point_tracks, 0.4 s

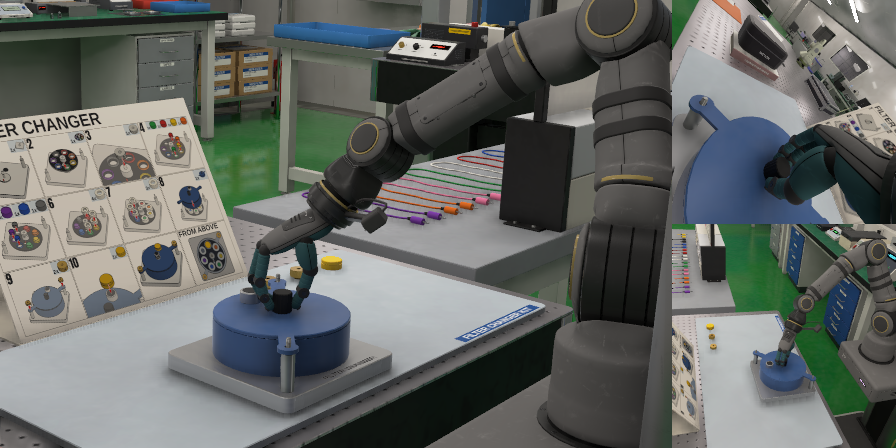R -65 91 1345, -7 95 29, -100 -4 -8, 17, tips 13 24 104, 20 54 105, 5 51 105. Base. Camera 537, 4 -97 -26
0: (286.7, 203.1, 1.310)
1: (296.5, 299.3, 1.346)
2: (266.2, 298.2, 1.343)
3: (0.013, 0.024, 0.104)
4: (0.020, 0.054, 0.105)
5: (0.005, 0.051, 0.105)
base: (0.000, 0.000, 0.000)

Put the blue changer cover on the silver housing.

0: (286.5, 205.6, 1.311)
1: (299.3, 301.8, 1.348)
2: (263.0, 300.4, 1.344)
3: (0.013, 0.019, 0.104)
4: (0.020, 0.058, 0.105)
5: (0.005, 0.055, 0.105)
